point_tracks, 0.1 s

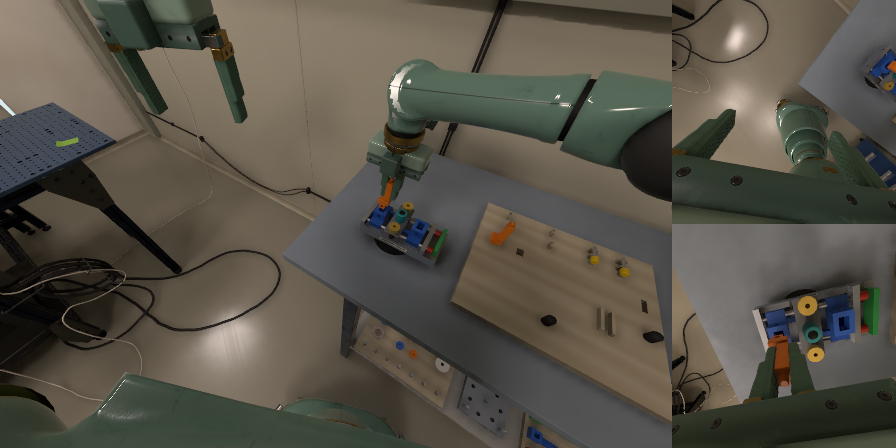R 119 -71 535, 0 62 78, 83 44 -35, 13. L -186 -156 324, 0 62 78, 98 15 -12, 110. Base. Camera 515, 0 -62 -78
0: (400.3, 142.8, 0.441)
1: (382.1, 187.8, 0.540)
2: (395.7, 193.6, 0.529)
10: (138.7, -20.5, 0.230)
11: (241.3, 110.6, 0.316)
12: (152.4, 101.6, 0.332)
base: (0.000, 0.000, 0.000)

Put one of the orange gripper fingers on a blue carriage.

0: (399.9, 146.2, 0.447)
1: (384.6, 191.3, 0.544)
2: (392.8, 194.7, 0.538)
10: (138.7, -20.6, 0.230)
11: (241.4, 110.6, 0.316)
12: (152.5, 101.5, 0.331)
